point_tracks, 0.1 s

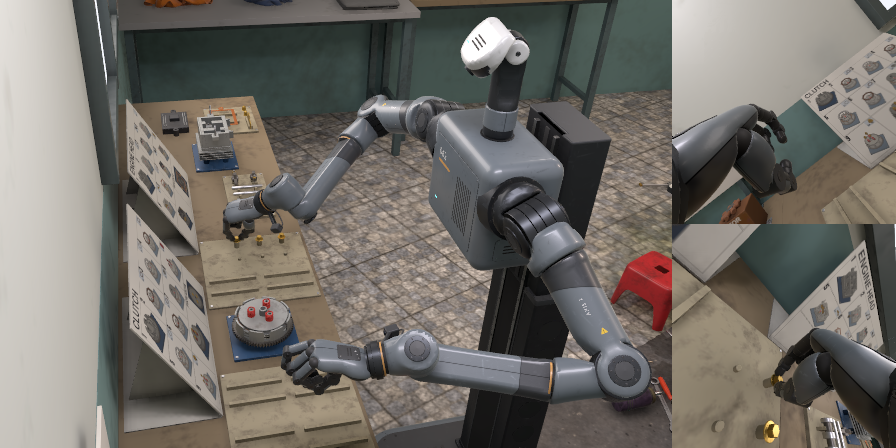R -262 30 1955, -17 61 78, -98 -18 -8, 0, tips 15 34 123, 24 56 124, 6 44 67, -13 41 59. L -71 276 1308, -68 63 37, 73 54 42, 13, tips 17 -26 108, 26 -67 110, 6 -44 75, -13 -40 67. Base. Camera 1154, 4 -83 -55
0: (238.7, 206.0, 1.862)
1: (239.1, 235.3, 1.956)
2: (231.5, 233.9, 1.954)
3: (0.015, 0.034, 0.123)
4: (0.024, 0.056, 0.124)
5: (0.006, 0.044, 0.067)
6: (-0.013, 0.041, 0.059)
10: (341.6, 340.9, 1.264)
11: (301.8, 384.3, 1.315)
12: (287.6, 375.8, 1.301)
13: (0.017, -0.026, 0.108)
14: (0.026, -0.067, 0.110)
15: (0.006, -0.044, 0.075)
16: (-0.013, -0.040, 0.067)
base: (0.000, 0.000, 0.000)

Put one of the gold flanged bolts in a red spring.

0: (238.9, 201.3, 1.854)
1: (239.2, 230.9, 1.948)
2: (231.6, 229.6, 1.946)
3: (0.018, 0.044, 0.120)
4: (0.023, 0.046, 0.121)
5: (0.006, 0.044, 0.065)
6: (-0.013, 0.041, 0.058)
10: (341.8, 341.0, 1.264)
11: (301.9, 384.4, 1.315)
12: (287.7, 375.9, 1.301)
14: (0.026, -0.067, 0.109)
16: (-0.013, -0.040, 0.066)
